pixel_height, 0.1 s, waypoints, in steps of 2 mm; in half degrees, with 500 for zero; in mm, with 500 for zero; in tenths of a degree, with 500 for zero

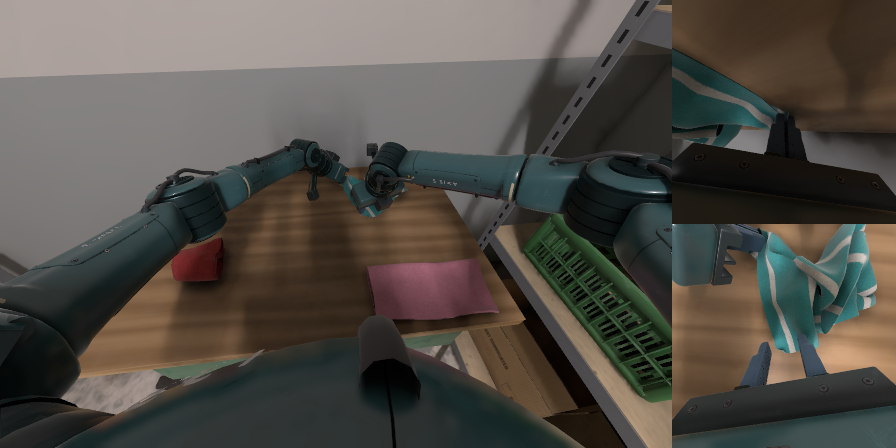R 88 455 488, -6 90 42, 92 -12 38, 38. L 15 476 633, 43 74 52, -80 4 60, 2. Base. Camera 1293, 0 73 68, 100 0 0

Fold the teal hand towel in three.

R367205419500500498500 L340179406498500501498 B500500500
